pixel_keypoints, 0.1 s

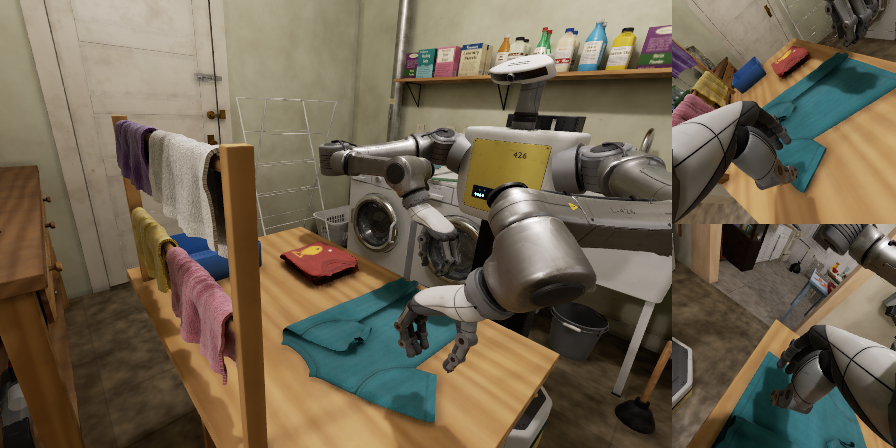R 237 97 765, -4 94 34, 66 28 -70, 34, tips 14 26 134, 25 76 135, 6 76 135, -11 76 132. L 155 202 502, -4 94 34, 65 29 -70, 34, tips 14 -25 134, 25 -75 135, 7 -76 135, -11 -76 131. Base. Camera 1252, 4 -94 -34

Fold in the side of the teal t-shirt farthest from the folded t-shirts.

R617501477600567476617578481t500500500 L607606501609718507582690500t500500499m500500500 B500500500
